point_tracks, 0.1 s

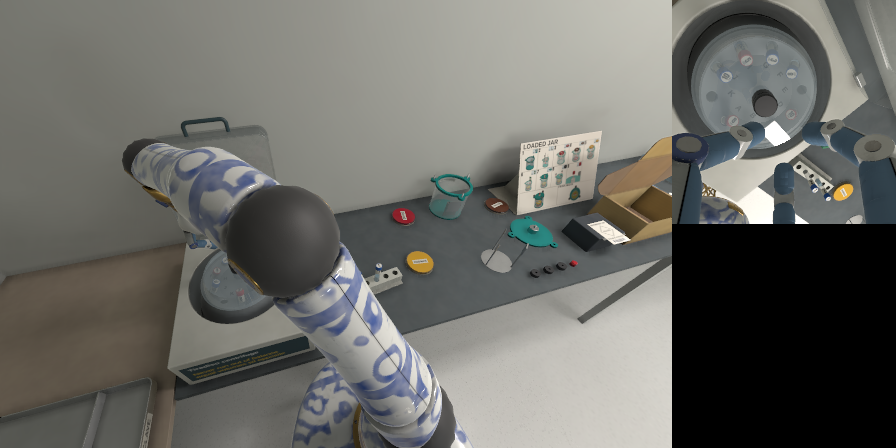R -267 32 635, 9 51 86, 76 -59 27, 36, tips 0 -26 146, 22 13 146, -22 13 146. Base. Camera 770, 0 -70 -71
0: (195.8, 208.3, 0.532)
1: (212.3, 243.5, 0.628)
2: (233.0, 229.4, 0.643)
3: (0.000, -0.026, 0.146)
4: (0.022, 0.013, 0.146)
5: (-0.022, 0.013, 0.146)
base: (0.000, 0.000, 0.000)

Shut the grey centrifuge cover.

0: (187.0, 202.8, 0.504)
1: (208.4, 237.1, 0.605)
2: (228.4, 218.9, 0.620)
3: (0.000, -0.027, 0.146)
4: (0.024, 0.014, 0.147)
5: (-0.024, 0.014, 0.146)
